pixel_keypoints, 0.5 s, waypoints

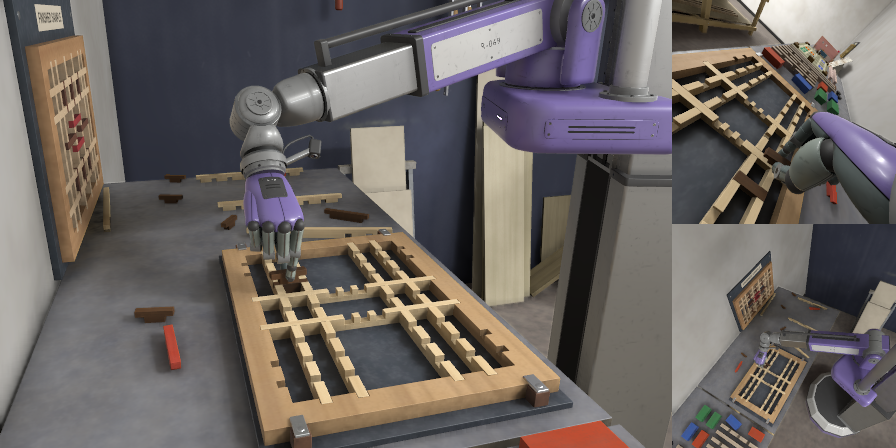R -69 63 817, 0 94 34, 31 32 -89, 0, tips 15 39 122, 16 61 122, 7 32 70, -8 28 65, -17 31 57. Base. Camera 1202, 0 -94 -34

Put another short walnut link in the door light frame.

R464471457464591461467602454t501514494i502488496m500500500r500500498l501500501 B500500500
